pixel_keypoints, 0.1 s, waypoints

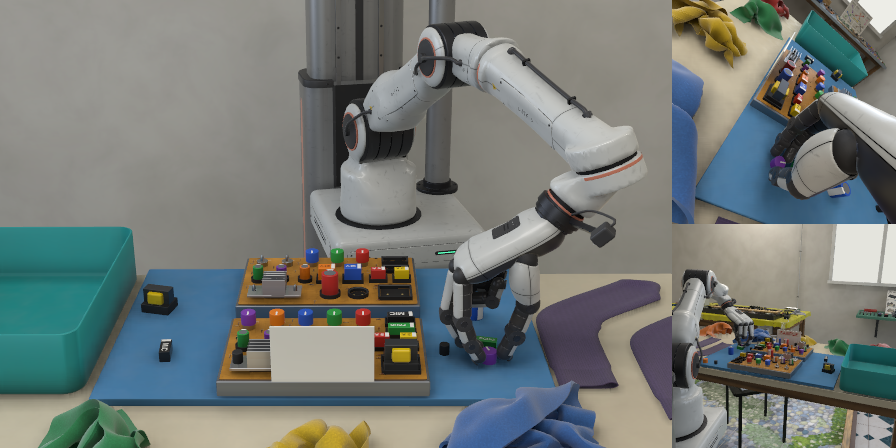R 206 164 1329, 1 93 37, -99 -3 10, 14, tips 21 47 177, 34 81 178, 9 83 178, -14 57 93, -30 56 84. Base. Camera 684, -1 -93 -37

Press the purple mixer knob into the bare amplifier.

R657527491660651492644650491t502523493i498493497m499489496r500500496l500500496 B500500500
